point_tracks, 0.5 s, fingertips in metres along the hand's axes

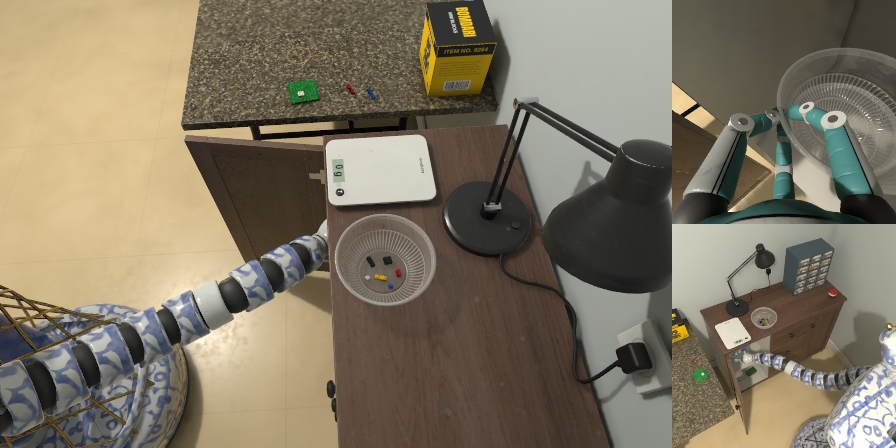R 65 -12 1172, 65 -39 65, 45 89 9, 0, tips 0 -4 146, 10 6 145, -6 4 146. Camera 1148, -3 -49 -87
0: (329.9, 237.4, 1.094)
1: (358.0, 215.1, 1.171)
2: (361.4, 221.8, 1.173)
3 thumb: (0.000, -0.004, 0.146)
4 index: (0.010, 0.006, 0.145)
5 middle: (-0.006, 0.004, 0.146)

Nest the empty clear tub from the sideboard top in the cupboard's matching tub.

0: (341.2, 242.7, 1.112)
1: (365.3, 220.9, 1.197)
2: (368.0, 227.7, 1.200)
3 thumb: (0.000, 0.003, 0.142)
4 index: (0.002, 0.001, 0.140)
5 middle: (0.003, -0.001, 0.140)
